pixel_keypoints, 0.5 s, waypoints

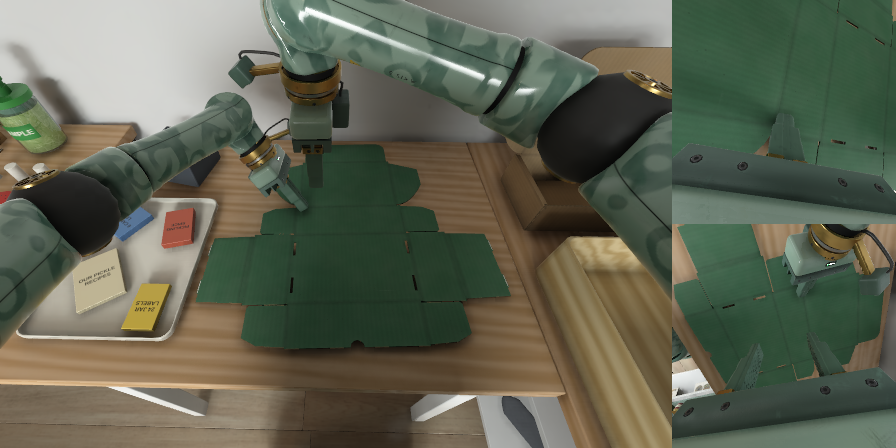R -29 -93 459, -1 54 84, -1 -84 54, 60. L -73 -43 637, 54 67 51, 1 59 -80, 0. Base. Head 0 52. Camera 491, 0 -62 -78

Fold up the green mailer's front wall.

R473472473478580480480508480 L429410512464478511465471511 B500500500 E499500
